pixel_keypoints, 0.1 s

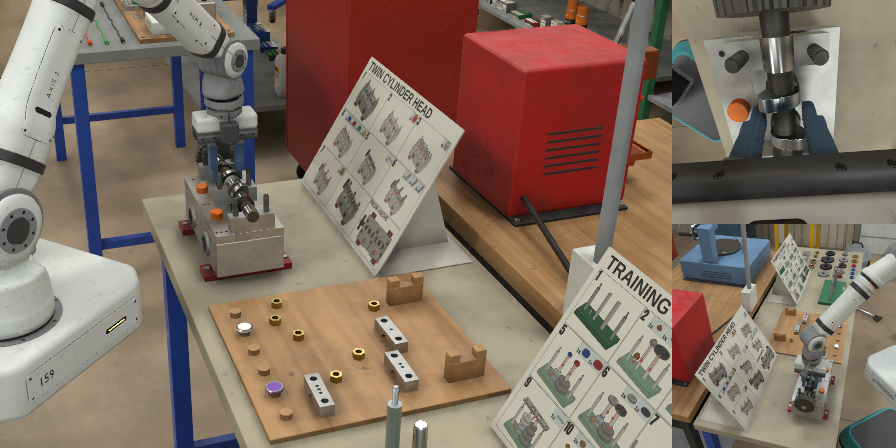R -203 -93 1823, -2 89 46, 94 -14 31, 34. Base. Camera 871, 2 -89 -46

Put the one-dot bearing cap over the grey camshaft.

R388324497 B500500500
